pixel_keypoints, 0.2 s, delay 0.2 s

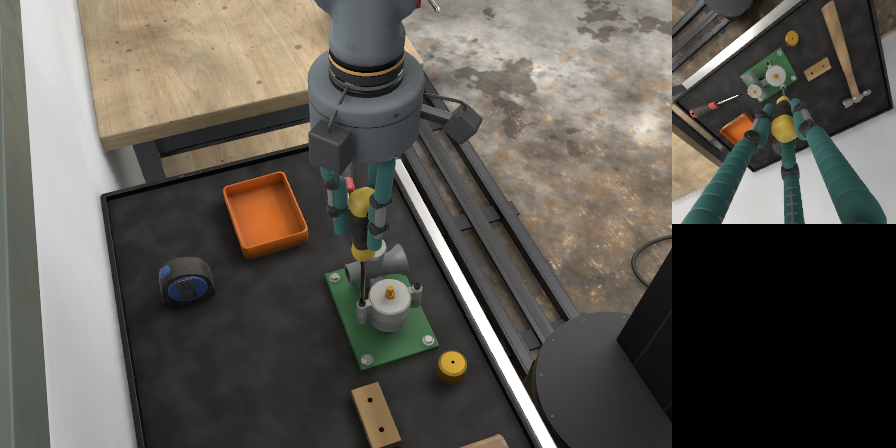R 29 -1 731, 2 64 77, 49 66 -57, 31. Base. Camera 1775, -2 -62 -78

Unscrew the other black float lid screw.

R523380500514501483533502519
